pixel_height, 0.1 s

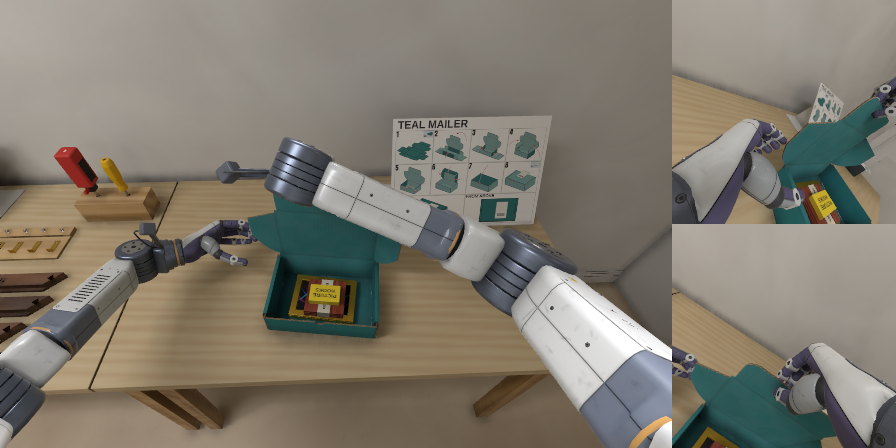R -58 435 471, 1 98 21, 3 -21 98, 0, tips 16 39 124, 23 52 125, 4 51 125, -13 50 122, -27 52 109. L -198 588 461, 95 26 -17, -18 0 -98, 70, tips 15 -4 124, 21 -89 125, 4 -89 125, -13 -89 122, -27 -88 110. Base. Head 0 48. Camera 717, 0 74 67, 100 0 0

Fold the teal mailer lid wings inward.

R305196279500504500500t503528486i497488494m501494497r501494497l501500500 L252250129500502500499i500500500m500500500r500500500l499496499 B500500500
